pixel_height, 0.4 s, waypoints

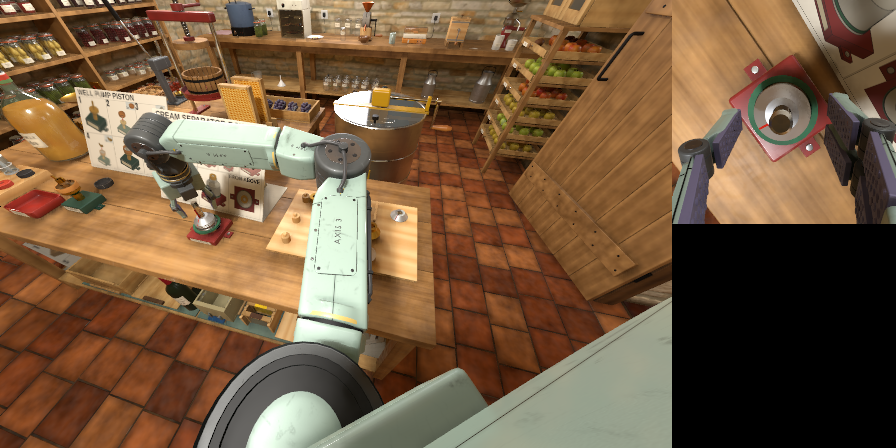R -395 441 463, -21 95 24, 76 0 65, 66. Base. Head -22 48. Camera 556, 0 74 67, 100 0 0

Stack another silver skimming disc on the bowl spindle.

R220204135500526500500 B500500500 E501500
